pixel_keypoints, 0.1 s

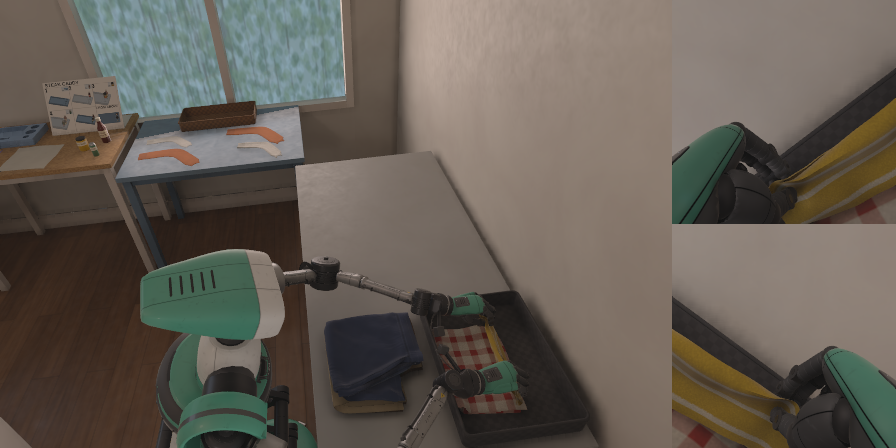R 465 416 1185, 62 53 59, 76 -59 -27, 0, tips 18 46 121, 23 60 126, 3 60 125, -12 53 121, -27 55 109. L 448 296 1344, 62 59 51, -78 51 36, 0, tips 15 -43 122, 20 -57 125, 4 -56 125, -13 -51 122, -28 -53 109. Base. Camera 1173, -6 -78 -62

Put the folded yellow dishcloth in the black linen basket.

R653714503668740503675735503t501519491i498482493m501491496r500500501l500501500 L627619501642651502648647502t503479490i500517493m500508496r500500500l500500500 B500500500
